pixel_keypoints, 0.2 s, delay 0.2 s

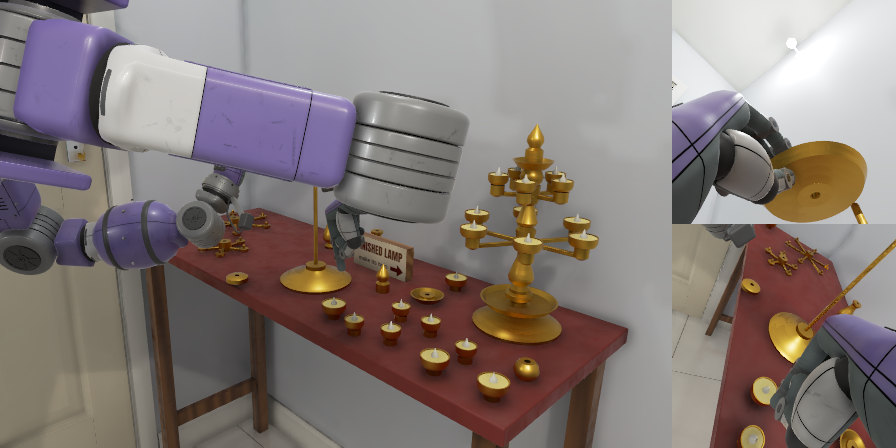R 11 62 872, 0 96 29, -37 -27 89, 0, tips 21 44 80, 18 48 125, 6 44 74, -10 40 66. L -109 -171 1015, 67 -42 62, 19 89 41, 0, tips 15 -49 122, 23 -62 123, 6 -61 125, -11 -43 55. Base. Camera 431, 1 -96 -29

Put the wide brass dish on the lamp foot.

R507447500t500500500i499500500m500500500r500500500 L406394492458369492455352492t505477488i498510496m499517491r500500500
